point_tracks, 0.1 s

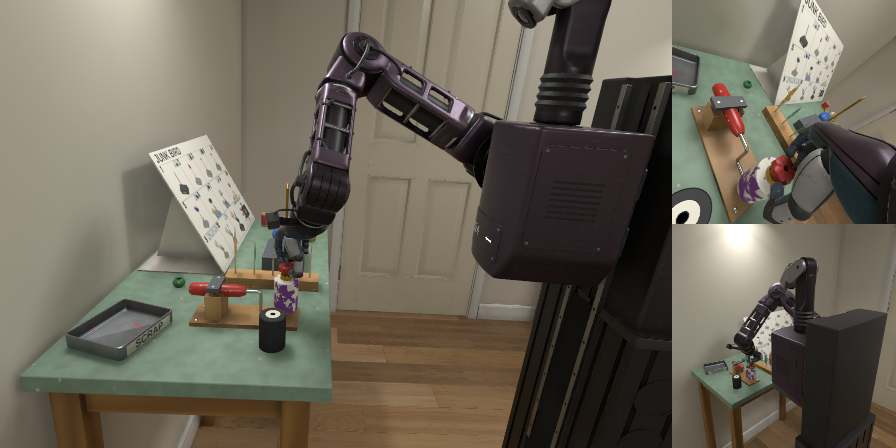R -87 87 710, -8 95 30, -47 -30 83, 22, tips 13 16 91, 13 63 91, 6 37 62, -8 34 55, -18 33 50. Base. Camera 400, 7 -95 -30
0: (289.2, 206.8, 0.674)
1: (290.8, 275.9, 0.692)
2: (282.2, 266.7, 0.727)
3: (0.013, 0.016, 0.091)
4: (0.013, 0.063, 0.091)
5: (0.006, 0.037, 0.062)
6: (-0.008, 0.034, 0.055)
7: (-0.018, 0.033, 0.050)
base: (0.000, 0.000, 0.000)

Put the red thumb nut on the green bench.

0: (288.7, 206.7, 0.672)
1: (286.5, 276.4, 0.688)
2: (286.4, 266.5, 0.727)
4: (0.013, 0.064, 0.091)
5: (0.006, 0.037, 0.061)
